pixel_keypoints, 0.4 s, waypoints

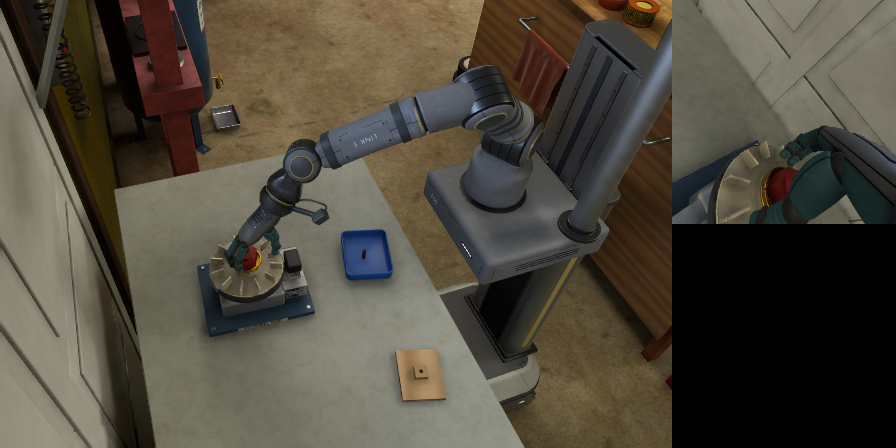R -147 64 1095, -5 66 75, -84 37 -38, 63, tips 12 2 105, 18 77 106, 4 77 105. Base. Camera 1011, 4 -65 -76

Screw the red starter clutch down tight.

R411474518422526517401562503t501509500i500493500m500495500 B500500500
